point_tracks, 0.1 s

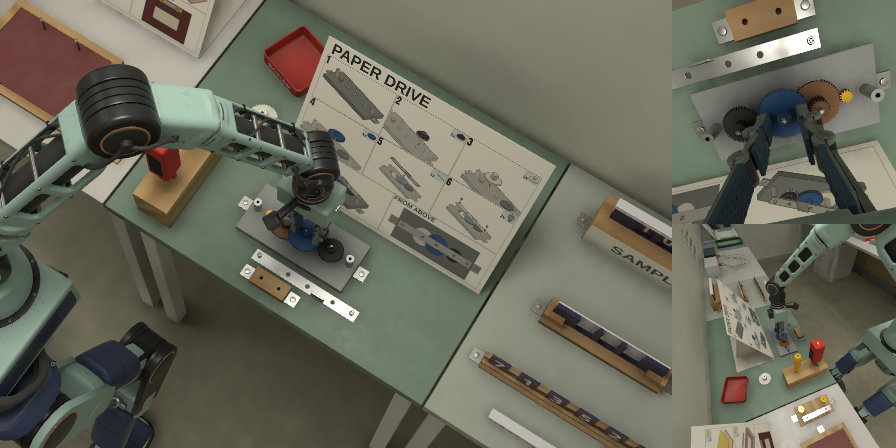R -49 7 1814, -6 37 93, -84 -52 15, 30. Base. Camera 1746, 6 -37 -93
0: (309.5, 200.3, 1.703)
1: (318.9, 234.8, 1.810)
2: (294.5, 219.6, 1.818)
base: (0.000, 0.000, 0.000)

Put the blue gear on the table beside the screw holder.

0: (309.4, 200.3, 1.703)
1: (311.5, 230.3, 1.813)
2: (301.8, 224.2, 1.816)
